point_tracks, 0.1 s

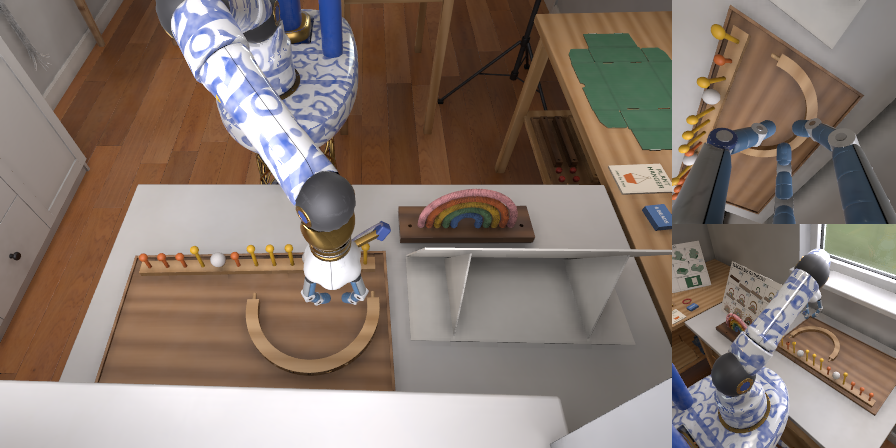R 0 114 756, 5 56 82, 0 83 -56, 23, tips 0 -20 147, 17 10 147, -17 10 146. Base. Camera 836, -4 -59 -81
0: (330.8, 254.3, 0.657)
1: (334.9, 278.7, 0.768)
2: (334.9, 301.6, 0.744)
3: (0.000, -0.020, 0.147)
4: (0.017, 0.010, 0.147)
5: (-0.017, 0.010, 0.146)
base: (0.000, 0.000, 0.000)

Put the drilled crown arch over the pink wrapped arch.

0: (314.6, 289.0, 0.657)
1: (320.8, 308.5, 0.768)
2: (320.4, 332.3, 0.744)
4: (0.016, 0.010, 0.147)
5: (-0.016, 0.009, 0.146)
